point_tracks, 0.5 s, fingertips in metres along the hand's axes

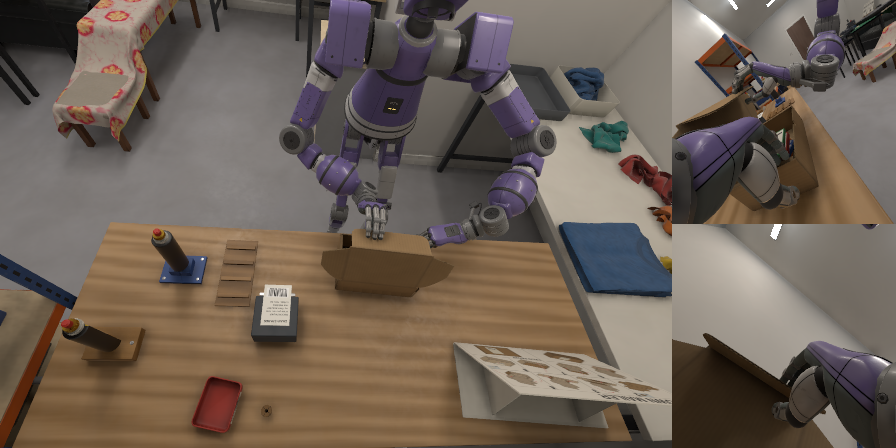R 113 39 859, -5 91 -40, 11 -40 -91, 25, tips 14 30 124, 20 69 125, 4 69 125, -13 67 122. L 282 71 1004, -39 53 76, 91 10 40, 40, tips 15 -19 124, 21 -75 125, 4 -75 125, -12 -75 122. Base. Camera 937, 12 -53 -84
0: (375.5, 198.8, 0.908)
1: (373.8, 239.8, 0.880)
2: (377.6, 234.1, 0.839)
3 thumb: (0.014, 0.030, 0.124)
4 index: (0.020, 0.069, 0.125)
5 middle: (0.004, 0.069, 0.125)
6 ring: (-0.013, 0.067, 0.122)
10: (446.3, 225.7, 0.913)
11: (429.3, 245.6, 1.016)
12: (414.4, 244.3, 0.992)
13 thumb: (0.015, -0.019, 0.124)
14 index: (0.021, -0.075, 0.125)
15 middle: (0.004, -0.075, 0.125)
16 ring: (-0.012, -0.075, 0.122)
base: (0.000, 0.000, 0.000)

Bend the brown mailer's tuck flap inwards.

0: (374.3, 203.1, 0.918)
1: (371.3, 244.4, 0.907)
2: (375.1, 240.6, 0.860)
3 thumb: (0.015, 0.022, 0.124)
4 index: (0.021, 0.076, 0.124)
5 middle: (0.004, 0.075, 0.124)
6 ring: (-0.011, 0.078, 0.121)
10: (445.1, 226.9, 0.918)
11: (429.0, 246.4, 1.022)
12: (413.7, 245.3, 0.998)
13 thumb: (0.015, -0.019, 0.125)
14 index: (0.021, -0.074, 0.126)
15 middle: (0.004, -0.077, 0.128)
